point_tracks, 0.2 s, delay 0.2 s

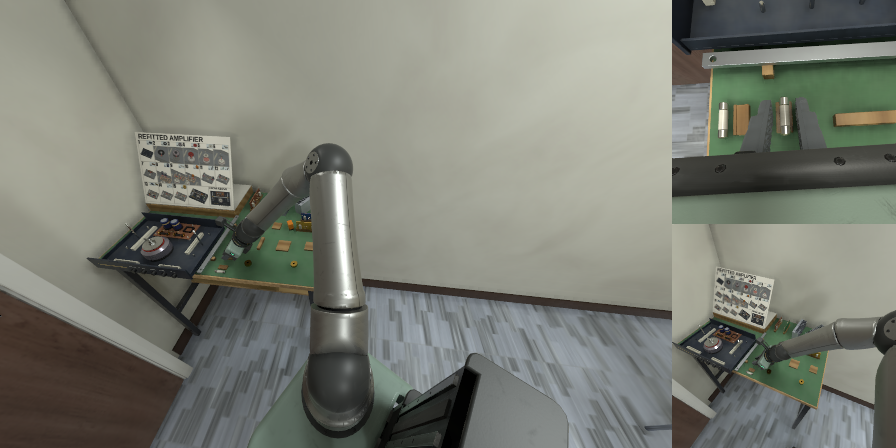R -405 111 835, -67 49 57, 10 -69 72, 22. Camera 688, 0 -71 -70
0: (240.0, 238.6, 0.767)
1: (223.7, 257.4, 0.820)
2: (228.7, 248.6, 0.850)

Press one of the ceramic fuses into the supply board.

0: (240.0, 238.5, 0.767)
1: (225.0, 255.0, 0.827)
2: (227.4, 250.8, 0.842)
